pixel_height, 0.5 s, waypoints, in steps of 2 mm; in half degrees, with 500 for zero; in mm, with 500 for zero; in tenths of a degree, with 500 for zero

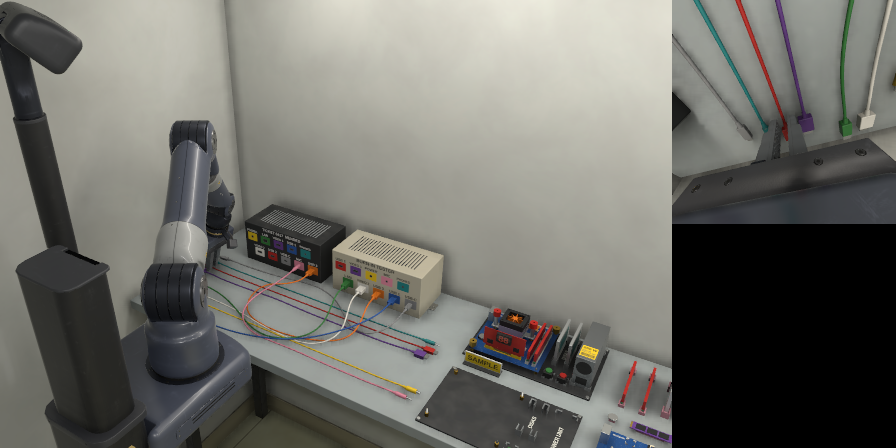R -378 1005 1605, -22 97 13, -54 -1 -84, 13. Base. Camera 1825, 0 48 88, 100 1 0

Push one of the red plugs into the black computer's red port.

R211263408501500501508 B500500500
